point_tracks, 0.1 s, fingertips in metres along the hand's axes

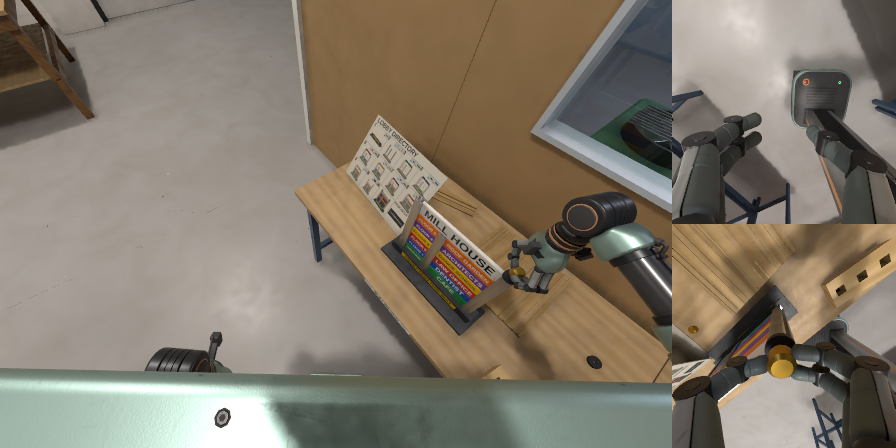R 432 123 641, -6 60 80, -6 80 -60, 19, tips 0 -22 130, 12 15 130, -12 13 130. L -250 359 604, -3 55 83, 100 7 -1, 49, tips 0 34 146, 12 -32 146, -12 -32 146. Base. Camera 942, 0 -55 -83
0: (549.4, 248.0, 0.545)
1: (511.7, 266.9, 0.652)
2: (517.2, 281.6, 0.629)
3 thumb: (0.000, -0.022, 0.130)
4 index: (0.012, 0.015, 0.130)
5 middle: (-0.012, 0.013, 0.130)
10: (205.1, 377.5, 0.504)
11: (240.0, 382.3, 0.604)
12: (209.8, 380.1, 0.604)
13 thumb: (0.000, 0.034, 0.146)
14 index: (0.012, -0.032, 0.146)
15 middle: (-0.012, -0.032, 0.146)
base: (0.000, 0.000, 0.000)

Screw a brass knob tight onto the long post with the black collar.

0: (548.5, 248.4, 0.545)
1: (512.1, 269.8, 0.649)
2: (515.5, 279.1, 0.634)
3 thumb: (0.000, -0.015, 0.126)
4 index: (0.012, 0.008, 0.126)
5 middle: (-0.012, 0.009, 0.129)
10: (204.6, 377.5, 0.504)
11: (239.8, 382.3, 0.604)
12: (209.3, 380.1, 0.604)
14 index: (0.012, -0.033, 0.147)
15 middle: (-0.012, -0.033, 0.147)
